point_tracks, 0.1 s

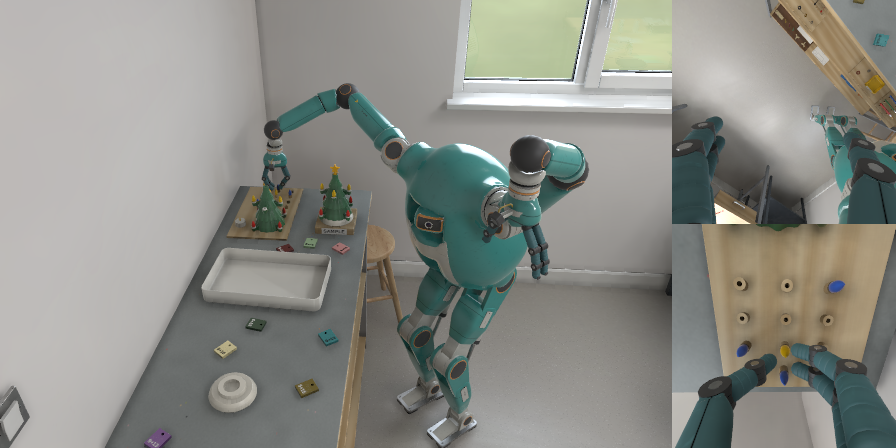R -233 -150 2289, -1 84 55, -100 -3 2, 15, tips 0 -17 146, 12 16 147, -12 15 146. L 378 62 1252, 3 84 55, -55 -45 71, 126, tips 0 75 145, 12 -74 147, -12 -74 147. Base. Camera 1180, -3 -84 -55
0: (274.0, 157.0, 2.224)
1: (279.8, 184.7, 2.289)
2: (270.8, 184.4, 2.290)
3: (0.000, -0.017, 0.146)
4: (0.012, 0.016, 0.147)
5: (-0.012, 0.015, 0.146)
10: (520.2, 204.0, 1.186)
11: (486.8, 236.3, 1.303)
12: (539.1, 269.2, 1.200)
13: (0.000, 0.075, 0.145)
14: (0.012, -0.074, 0.147)
15: (-0.012, -0.074, 0.147)
base: (0.000, 0.000, 0.000)

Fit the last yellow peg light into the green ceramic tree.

0: (274.6, 160.7, 2.232)
1: (279.4, 188.2, 2.297)
2: (272.4, 188.0, 2.298)
3: (0.000, -0.012, 0.146)
4: (0.012, 0.011, 0.147)
5: (-0.012, 0.011, 0.146)
10: (520.1, 204.0, 1.186)
11: (486.8, 236.3, 1.303)
12: (539.1, 269.2, 1.200)
